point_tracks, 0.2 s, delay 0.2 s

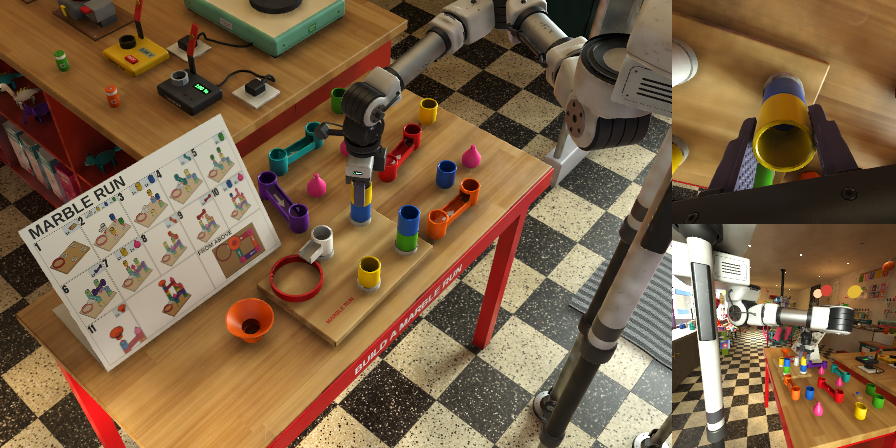R 51 -65 1460, 1 67 75, 18 -74 65, 41. Base. Camera 1145, 0 -67 -74
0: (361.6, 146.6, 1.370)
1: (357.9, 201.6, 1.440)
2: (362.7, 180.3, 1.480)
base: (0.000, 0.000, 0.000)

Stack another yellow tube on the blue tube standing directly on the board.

0: (361.5, 146.9, 1.371)
1: (357.1, 205.7, 1.433)
2: (363.5, 177.1, 1.487)
